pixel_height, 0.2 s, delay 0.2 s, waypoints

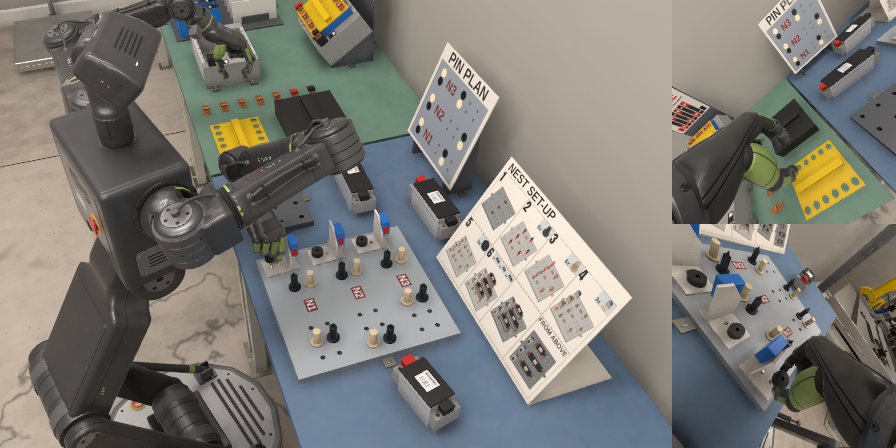R -150 1129 1094, -7 100 -5, 62 0 -78, 11, tips 15 30 124, 15 66 125, 6 45 62, -10 42 56, -22 42 51. L -264 954 1579, 1 100 -1, -97 1 -24, 34, tips 15 -23 124, 24 -72 125, 6 -71 125, -10 -40 66, -21 -39 59. Base. Camera 1174, 0 69 73, 100 0 0

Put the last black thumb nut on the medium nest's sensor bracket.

R270256037500500500489t500511497i502489497m500499501r500499501l501499501 L234072220500501500501t500501500i500500500m500500500r500500500l500500500 B500500500
